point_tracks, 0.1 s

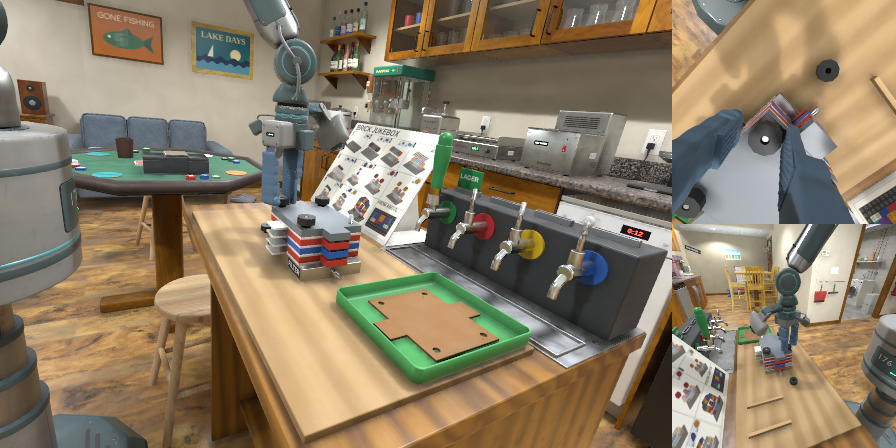R -99 -54 716, -9 95 30, 50 -22 84, 41. Camera 295, 10 -95 -30
0: (289.6, 135.6, 0.679)
1: (276.6, 198.6, 0.690)
2: (295.4, 193.9, 0.742)

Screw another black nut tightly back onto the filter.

0: (285.5, 135.4, 0.681)
1: (279.9, 199.5, 0.689)
2: (284.4, 192.4, 0.747)
